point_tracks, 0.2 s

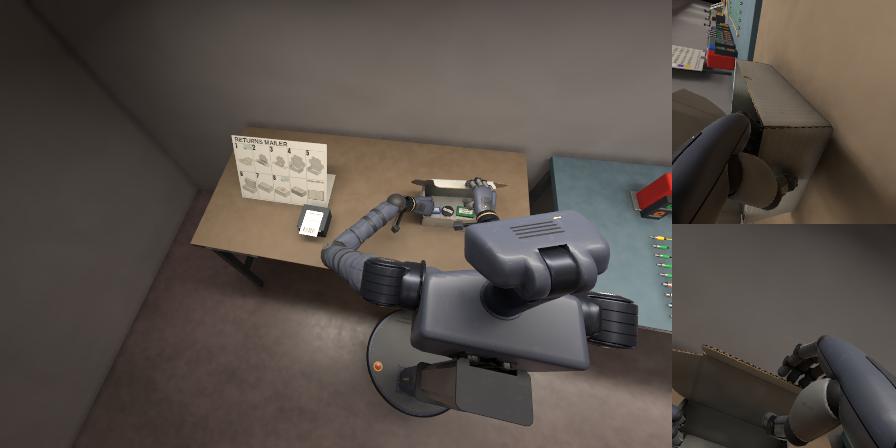R 466 -108 1063, -1 -24 97, 11 -97 -24, 44, tips 15 17 124, 21 77 125, 4 77 125, -12 77 121, -27 78 109. L 371 -68 1281, 27 -15 95, -95 -23 23, 3, tips 14 -36 124, 20 -55 126, 2 -53 125, -12 -52 121, -28 -50 109. Base. Camera 2022, -10 -45 -89
0: (483.0, 197.7, 0.947)
1: (464.4, 201.4, 1.071)
2: (468.3, 183.4, 1.056)
3: (0.015, 0.017, 0.124)
4: (0.021, 0.077, 0.125)
5: (0.004, 0.077, 0.125)
6: (-0.012, 0.077, 0.121)
7: (-0.027, 0.078, 0.109)
10: (422.2, 210.2, 1.167)
11: (419.1, 206.6, 1.284)
12: (424.6, 207.8, 1.279)
13: (0.014, -0.036, 0.124)
14: (0.020, -0.055, 0.126)
15: (0.002, -0.053, 0.125)
16: (-0.012, -0.052, 0.121)
17: (-0.028, -0.050, 0.109)
base: (0.000, 0.000, 0.000)

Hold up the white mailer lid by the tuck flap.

0: (482.6, 198.0, 0.948)
1: (464.6, 199.9, 1.072)
2: (468.1, 183.6, 1.057)
3: (0.015, 0.022, 0.124)
4: (0.021, 0.073, 0.126)
5: (0.004, 0.072, 0.125)
6: (-0.012, 0.072, 0.121)
7: (-0.027, 0.074, 0.109)
10: (422.2, 210.8, 1.170)
11: (419.5, 207.4, 1.287)
12: (424.2, 208.4, 1.282)
13: (0.021, -0.070, 0.107)
14: (0.020, -0.035, 0.116)
15: (0.005, -0.043, 0.119)
16: (-0.012, -0.050, 0.119)
17: (-0.028, -0.049, 0.109)
